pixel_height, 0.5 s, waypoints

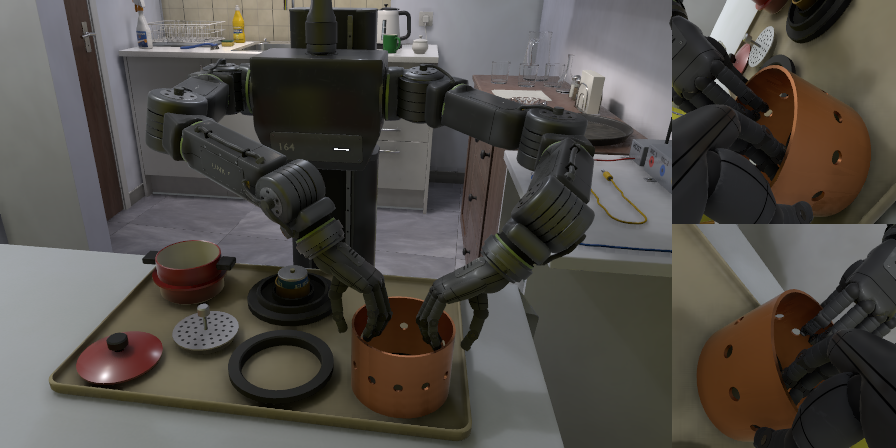R 28 419 590, -6 97 -24, 97 0 -24, 24, tips 13 21 104, 18 58 105, 3 58 105, -10 58 102, -23 59 92. L 149 419 560, -6 97 -23, 97 0 -24, 24, tips 13 -22 104, 18 -58 105, 3 -59 105, -10 -57 102, -24 -59 92. Base. Camera 503, 0 41 91, 100 0 0

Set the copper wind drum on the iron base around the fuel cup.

R356326084501501500486t500507500i500492500m500490500r500490500l500490500 L451339084501498500488t500496501i500508500m500509500r500509500l501510500 B500499500
